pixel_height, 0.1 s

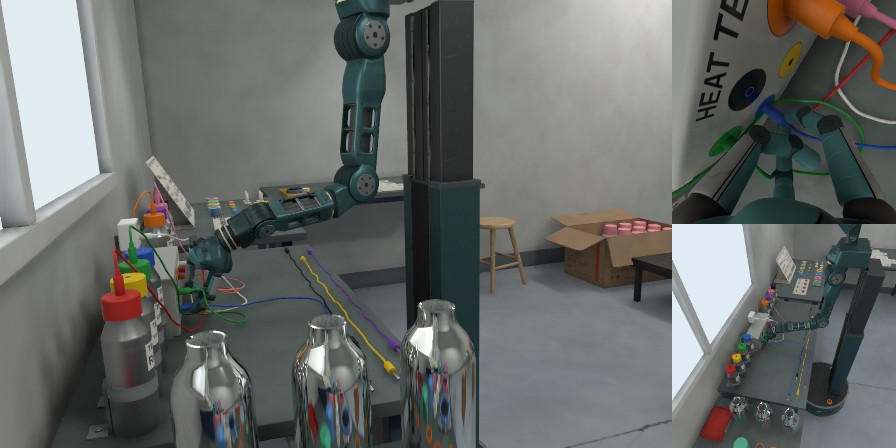R -339 403 1153, -42 90 -11, 87 44 23, 16, tips 0 30 105, 8 5 152, -9 5 152. Base. Camera 447, -1 20 98, 100 5 0

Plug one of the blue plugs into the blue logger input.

R189303048499500502505t500500500i480489486m521488486 B500500500
